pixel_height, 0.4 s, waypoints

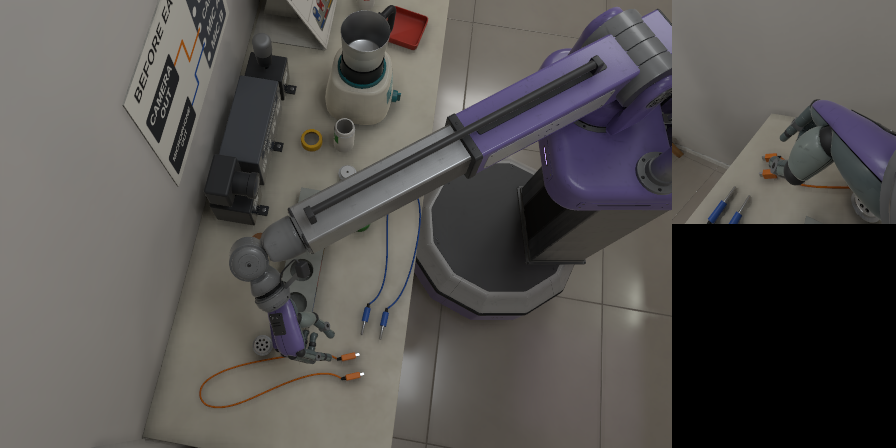R 0 1043 112, 70 71 -12, -11 -6 -99, 11, tips 15 26 122, 15 69 123, 7 36 87, -9 31 79, -18 32 71. Base. Camera 1169, 1 95 32, 100 -2 0

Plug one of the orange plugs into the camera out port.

R338345079503478529499t500500500i500500500m500500500r500500500l501500500
